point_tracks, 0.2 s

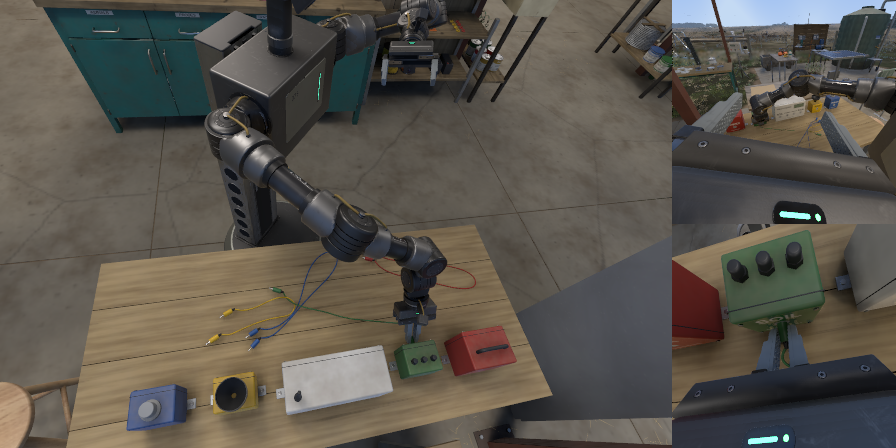R 223 333 969, 1 92 40, -97 10 -20, 13. L 183 -366 835, -16 88 -44, -98 -9 19, 110. Camera 1020, 12 -52 -85
0: (414.4, 302.8, 0.921)
1: (416.0, 335.4, 0.972)
2: (405.7, 337.3, 0.966)
10: (410.3, 47.4, 0.887)
11: (381.4, 78.2, 0.847)
12: (433.8, 78.6, 0.823)

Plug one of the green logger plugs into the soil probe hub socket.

0: (414.9, 305.9, 0.918)
1: (414.9, 339.3, 0.966)
2: (408.5, 340.5, 0.962)
10: (410.6, 48.0, 0.887)
11: (381.6, 78.8, 0.846)
12: (434.1, 79.3, 0.822)
